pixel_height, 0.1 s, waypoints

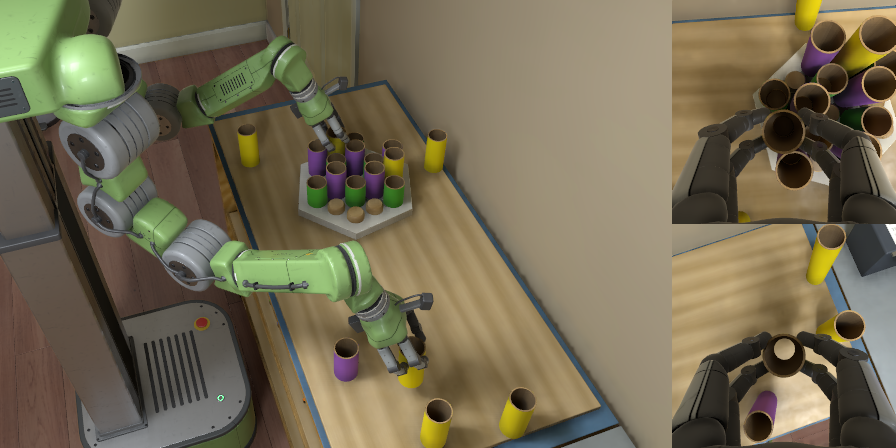R 127 1019 643, 47 88 2, 3 0 -100, 27, tips 19 -21 146, 18 22 146, -18 23 146, -18 -24 146. L -3 1042 1236, 42 90 11, 24 1 -97, 30, tips 19 22 146, 18 -23 146, -18 -24 146, -18 23 146. Base. Camera 1165, 0 74 68, 100 0 0

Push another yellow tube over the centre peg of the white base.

R403301176500490501486t500510497i500485496m500485495r500516495 L335133129500500501511t500507500i500493500m500493500r500507500
